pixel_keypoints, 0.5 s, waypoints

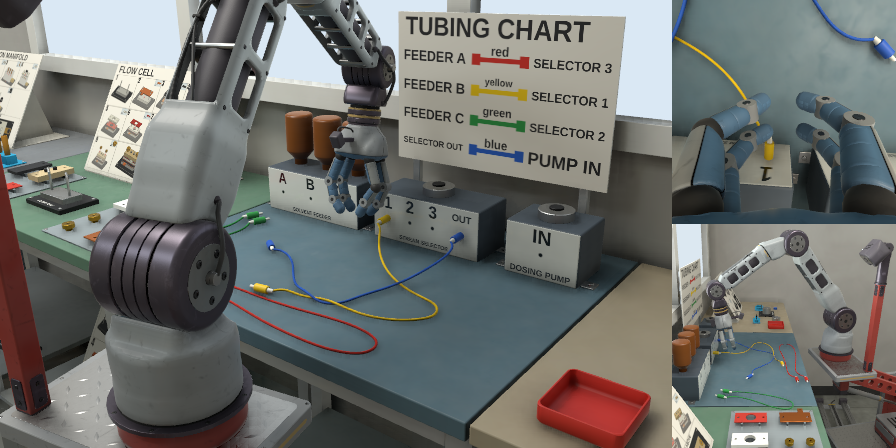R 36 -32 1299, -9 98 18, -83 -17 53, 24, tips 18 -20 146, 18 20 147, -18 20 147, -18 -20 147. Base. Camera 512, -3 -94 -35

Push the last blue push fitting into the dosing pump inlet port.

R453382500469479505443481489t500500500i500500500m500501500r500500500 B500500500
